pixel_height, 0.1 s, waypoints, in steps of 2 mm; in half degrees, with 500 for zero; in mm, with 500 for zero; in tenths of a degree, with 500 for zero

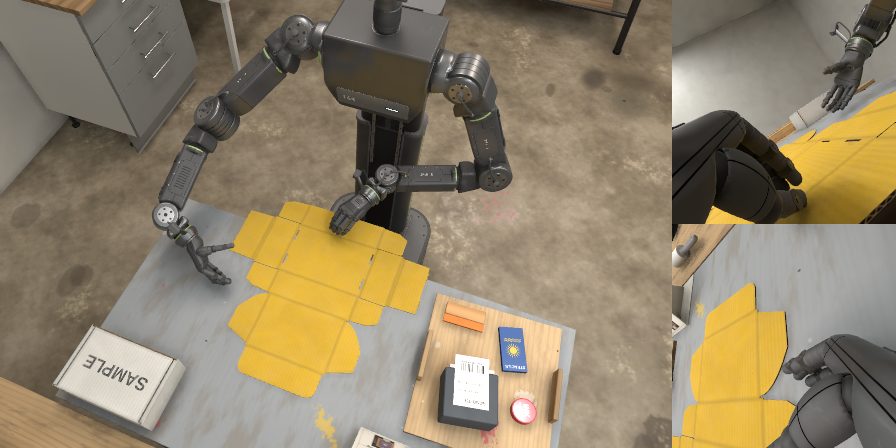R -293 1174 606, 99 11 -11, -16 67 -73, 81, tips 13 -11 103, 17 86 105, 3 89 105, -11 90 102, -24 88 86. L -20 1227 750, -55 73 -40, 45 66 60, 4, tips 13 -28 105, 17 -44 106, 3 -45 105, -10 -47 102, -24 -50 92. Base. Camera 2109, -1 85 53, 100 1 0

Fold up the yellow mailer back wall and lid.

R227266468503507487500t500500500i500503499m500500500r500500500l500500500 L333227438500500500497t499497500i500502500m500503500r500503500l500504500 B500499500
